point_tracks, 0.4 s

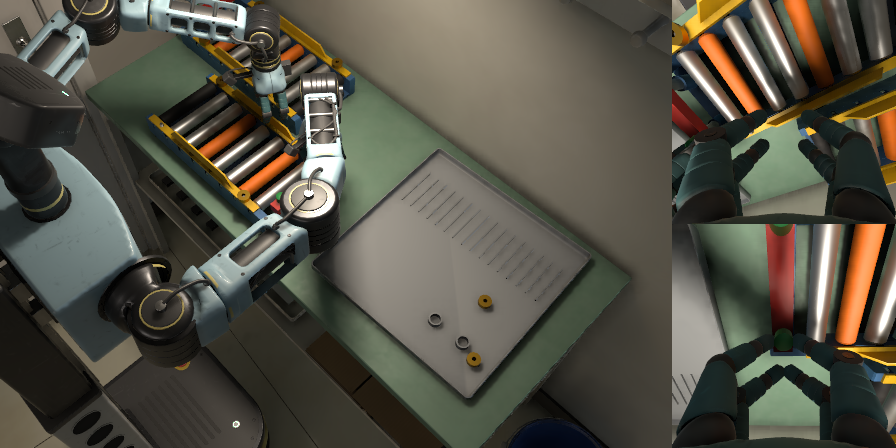R -32 -131 1439, 0 53 85, -71 -60 37, 16, tips 19 -16 131, 19 16 131, -19 7 127, -19 -7 127. L -140 -252 1461, 0 53 85, -29 -81 51, 34, tips 19 25 131, 19 -25 131, -19 -24 131, -19 25 131. Base. Camera 1264, 0 -53 -85
0: (319.1, 125.1, 1.337)
1: (326.1, 166.5, 1.432)
2: (314.4, 157.0, 1.446)
3: (0.019, -0.016, 0.131)
4: (0.019, 0.016, 0.131)
5: (-0.019, 0.007, 0.127)
6: (-0.019, -0.007, 0.127)
10: (265.9, 66.5, 1.360)
11: (267.6, 97.8, 1.475)
12: (273.6, 115.8, 1.448)
13: (0.019, 0.025, 0.131)
14: (0.019, -0.025, 0.131)
15: (-0.019, -0.024, 0.131)
16: (-0.019, 0.025, 0.131)
base: (0.000, 0.000, 0.000)

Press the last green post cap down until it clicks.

0: (319.2, 122.1, 1.328)
1: (328.0, 165.4, 1.422)
2: (312.5, 153.0, 1.439)
3: (0.019, -0.023, 0.131)
4: (0.019, 0.022, 0.131)
5: (-0.019, 0.014, 0.128)
6: (-0.019, -0.014, 0.128)
10: (265.9, 66.5, 1.360)
11: (267.7, 97.9, 1.475)
12: (273.7, 115.8, 1.448)
15: (-0.019, -0.025, 0.131)
